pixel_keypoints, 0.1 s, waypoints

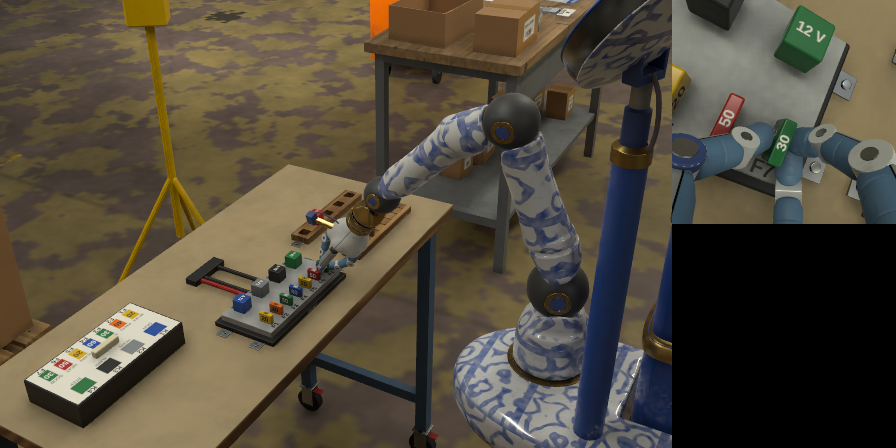R -22 88 1806, -45 58 68, 54 -43 72, 6, tips 0 -16 145, 8 6 145, -4 6 145. Base. Camera 1023, -3 -86 -50

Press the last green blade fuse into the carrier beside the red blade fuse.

R514511500484564499493553501t500498499i502501499m498501499 B500499500
